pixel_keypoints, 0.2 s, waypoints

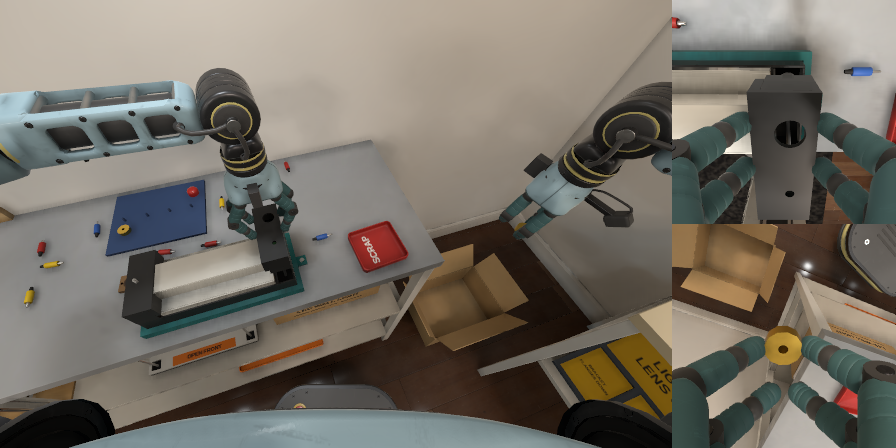R 328 -6 501, -7 49 87, -77 52 -36, 21, tips 19 -19 131, 19 18 131, -19 11 129, -19 -10 129. L -126 -4 504, 2 61 79, 95 -24 17, 41, tips 19 28 131, 19 -28 131, -19 -28 131, -19 29 131. Base. Head 0 55. Camera 1360, 0 -57 -82

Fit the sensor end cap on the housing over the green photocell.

R731430501683488494675499505t500505498i500493498m500500500r500499500 L416426515445494510420503515t500490498i500517495m500517495r500484496 B500500500 E501500
